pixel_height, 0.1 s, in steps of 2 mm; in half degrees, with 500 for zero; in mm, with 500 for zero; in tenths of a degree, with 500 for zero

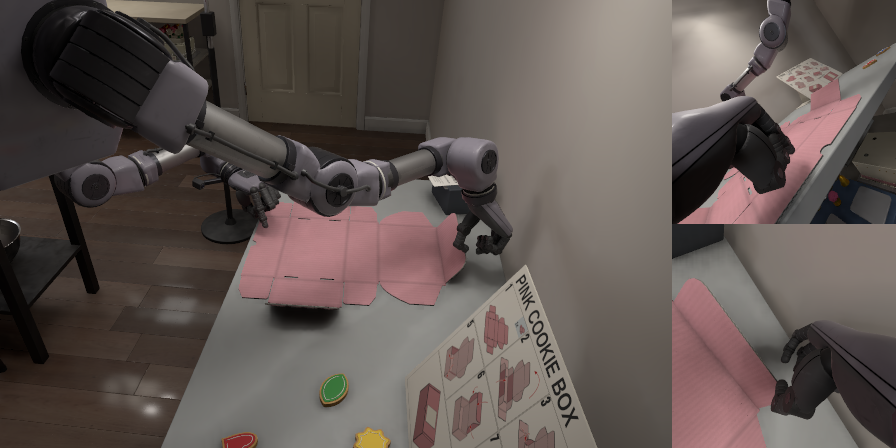R 293 649 859, -31 93 -18, 92 35 19, 13, tips 15 27 108, 23 67 110, 5 44 75, -11 40 66, -27 37 59. L -149 670 1001, 44 79 -43, -58 61 54, 0, tips 21 -44 81, 20 -47 125, 5 -43 74, -11 -40 66, -27 -38 60. Base. Camera 1506, 1 56 83, 100 -2 0

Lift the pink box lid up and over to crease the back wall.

R470255429500501496499t500500500i500500500m500500500r500500499l500500500 L266222417493508506500t500500500i500500500m500501500r500500500l500501500 B500500500
